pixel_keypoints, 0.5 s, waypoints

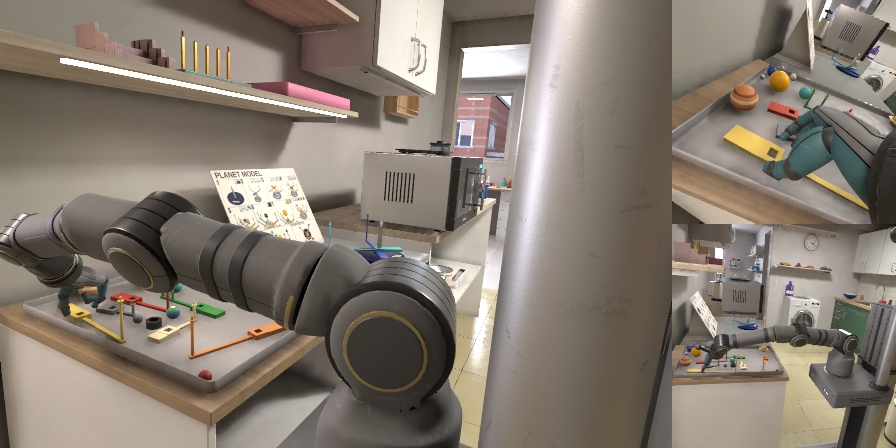R -480 156 767, -40 82 41, 57 -12 81, 23, tips 12 15 104, 13 64 105, 5 37 62. Base. Camera 348, 5 -98 -18

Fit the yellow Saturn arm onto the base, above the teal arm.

R257557504238635510256627498t500507500i500493500m500500499 B500500500
